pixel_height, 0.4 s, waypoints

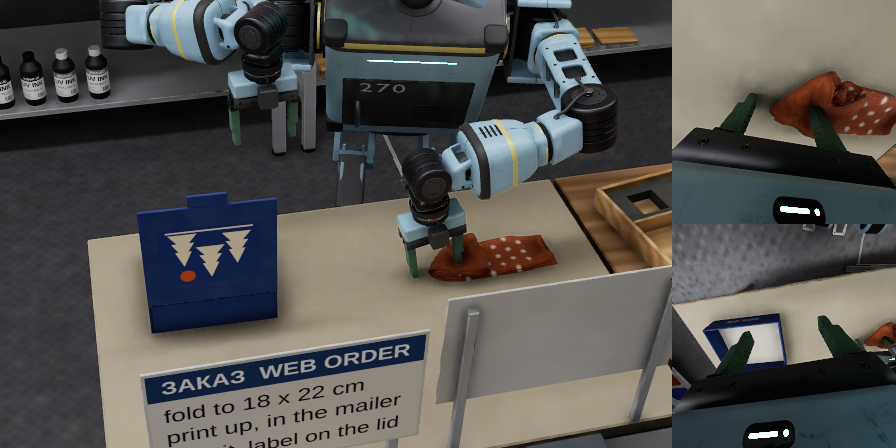R -102 1082 1547, 1 100 -1, 95 0 30, 90. L 210 1273 1422, 16 99 5, 94 -17 29, 73. Base. Camera 1293, 2 64 77, 100 -2 0

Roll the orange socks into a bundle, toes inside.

R263132210500500500500 L442262015501500499444 B500500500
